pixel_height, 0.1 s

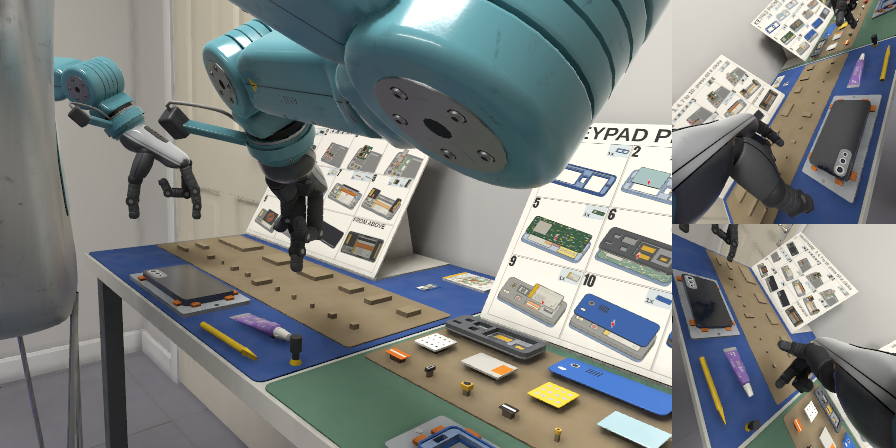R -42 151 563, 0 100 0, 39 0 92, 0, tips 51 87 90, 15 58 127, 6 43 74. L -268 151 843, 0 100 0, -98 0 -18, 55, tips 16 1 124, 15 -94 125, 6 -43 74. Base. Camera 252, 1 19 98, 100 -4 0

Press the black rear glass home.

done
